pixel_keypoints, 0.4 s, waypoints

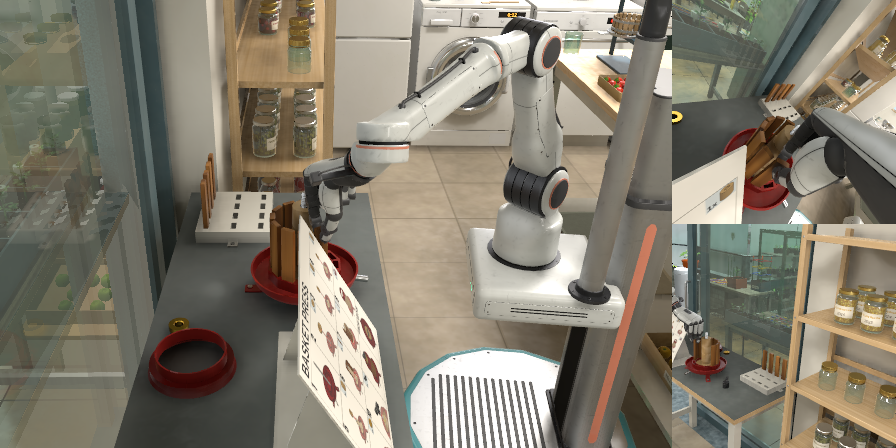R -28 11 1381, -8 82 56, -48 -53 70, 0, tips 22 52 176, 23 79 179, 9 65 89, -15 61 80, -31 59 72. Base. Camera 870, 2 -87 -49

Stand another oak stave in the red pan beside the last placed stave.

R491436500487516503483507502t501504498i500495498m500499500r500500500l501500500
